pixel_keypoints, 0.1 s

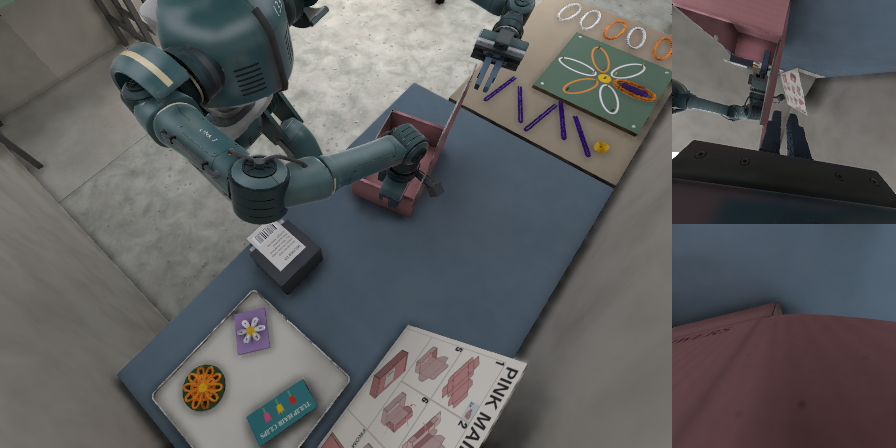R 142 -59 842, 3 44 90, -46 80 -38, 9. L 340 -322 799, -44 89 -12, 89 42 -21, 10. Base. Camera 782, -4 -44 -90

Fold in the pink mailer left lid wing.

R564420501558458499555468503 L663228501651295501636287502 B500500500
